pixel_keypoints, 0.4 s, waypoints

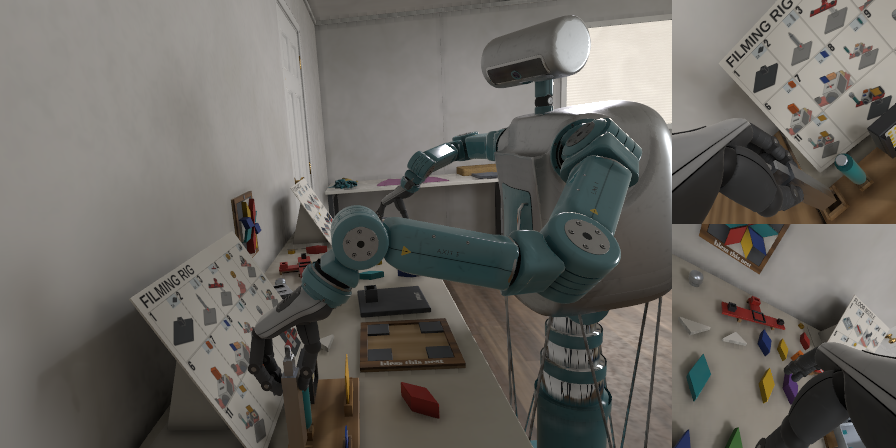R 191 6 1444, 8 98 19, -77 -6 63, 96, tips 15 -12 123, 21 106 124, 4 106 125. L -61 210 586, 8 98 19, 100 -7 -5, 14, tips 15 -32 124, 24 -61 125, 7 -62 125. Base. Camera 454, -8 -98 -19

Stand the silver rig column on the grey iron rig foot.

R554447500 L447513523463640523449641522t502478492i498511496m498510496 B501501500
